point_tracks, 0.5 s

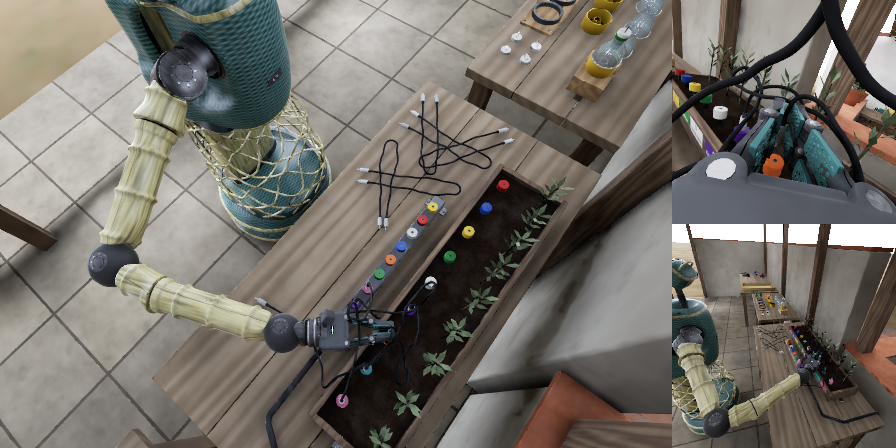R 111 239 913, 100 -3 -5, 1 91 -41, 11. Camera 1100, -5 -41 -91
0: (330.9, 331.1, 0.918)
1: (384.2, 323.2, 0.919)
2: (385.0, 337.4, 0.906)

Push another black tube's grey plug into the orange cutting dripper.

0: (331.7, 333.0, 0.921)
1: (384.9, 327.4, 0.920)
2: (385.4, 336.6, 0.911)
